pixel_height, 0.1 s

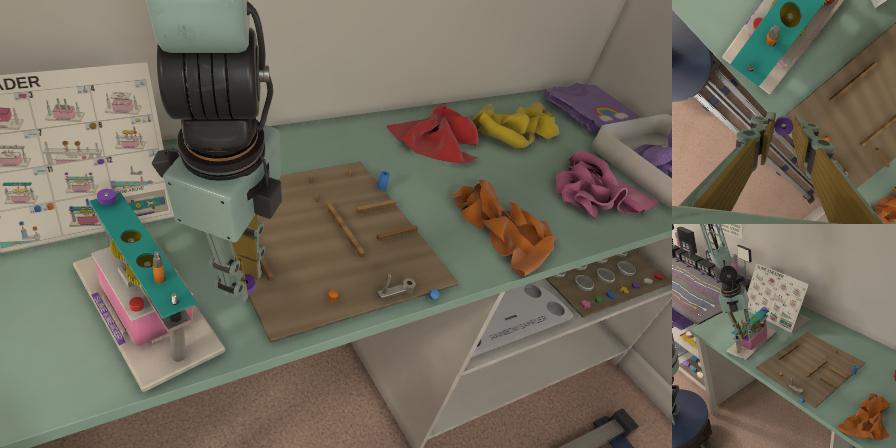R -48 588 535, 10 98 16, 35 -18 92, 29. Base. Camera 780, 10 66 75, 99 -14 0

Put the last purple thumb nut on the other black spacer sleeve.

R227273198493493501473 B500500500
